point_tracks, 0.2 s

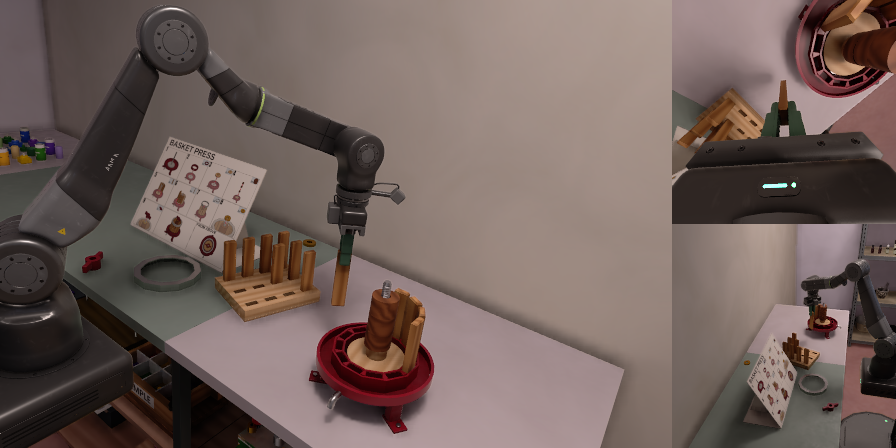R 17 68 996, -12 92 38, 9 39 -92, 11. Base. Camera 643, 11 -92 -38
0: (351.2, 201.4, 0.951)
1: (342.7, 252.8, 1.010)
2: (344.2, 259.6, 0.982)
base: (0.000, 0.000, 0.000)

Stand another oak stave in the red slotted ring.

0: (374.0, 206.8, 0.918)
1: (365.3, 261.0, 0.972)
2: (365.5, 265.6, 0.954)
